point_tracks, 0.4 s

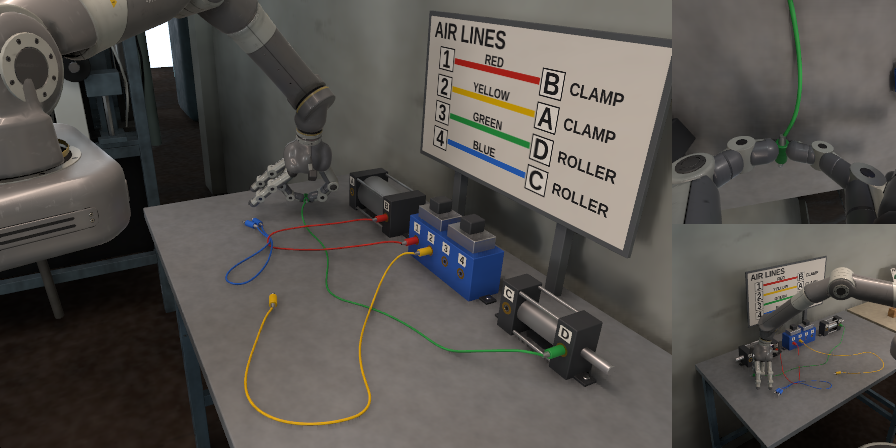R -77 -61 1372, -8 76 64, -99 0 -13, 7, tips 0 -18 158, 30 127 155, 0 12 160, -30 126 155. Base. Camera 560, 0 -90 -43
0: (306.7, 158.2, 1.295)
1: (309.6, 198.7, 1.374)
2: (298.8, 198.6, 1.370)
3: (0.000, -0.018, 0.158)
4: (0.030, 0.127, 0.155)
5: (0.000, 0.012, 0.160)
6: (-0.030, 0.126, 0.155)
base: (0.000, 0.000, 0.000)

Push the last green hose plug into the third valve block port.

0: (316.6, 163.5, 1.202)
1: (317.5, 206.6, 1.279)
2: (308.9, 206.6, 1.277)
3: (0.000, -0.007, 0.151)
4: (0.030, 0.127, 0.154)
5: (0.000, -0.007, 0.149)
6: (-0.030, 0.126, 0.156)
